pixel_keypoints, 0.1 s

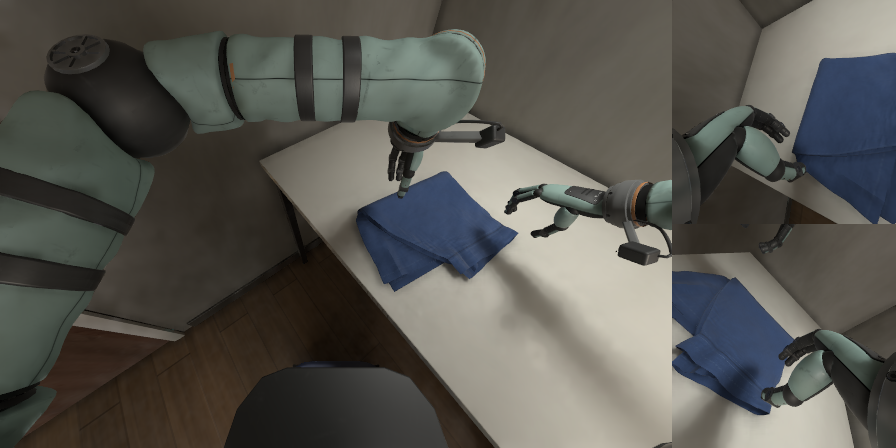R 358 -6 427, -4 48 88, -48 -78 40, 45, tips 12 11 104, 18 68 105, 3 68 105. L 116 -75 411, -1 74 68, -4 68 -74, 42, tips 13 -12 104, 18 -66 105, 3 -67 105. Base. Head 0 42. Camera 1231, 0 -54 -84

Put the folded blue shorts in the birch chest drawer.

R745456516695529521666486515t500500500i500500500m500500500 L577334500564453495559424505t500500500i501499500m500501500 B500500500
